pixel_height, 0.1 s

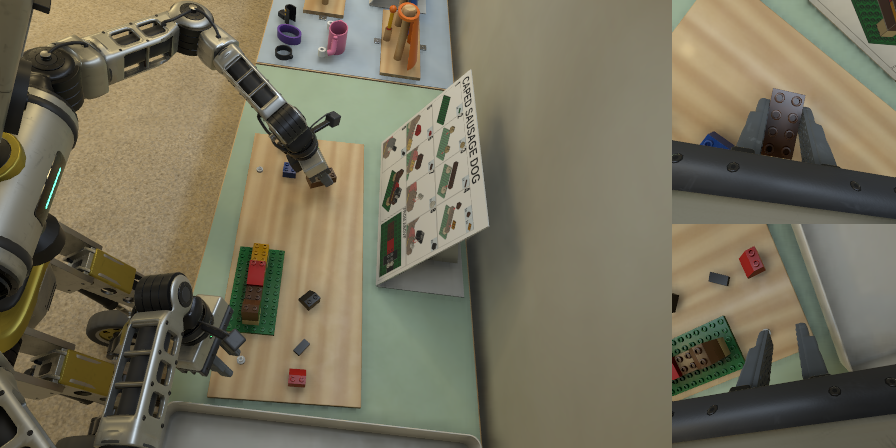R -90 833 288, 36 93 -9, -24 0 -97, 26. L 69 889 750, 42 89 17, 38 0 -93, 31. Base. Camera 947, 9 82 57, 99 -11 0

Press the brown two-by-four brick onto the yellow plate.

R227359114 L319179062500518500470
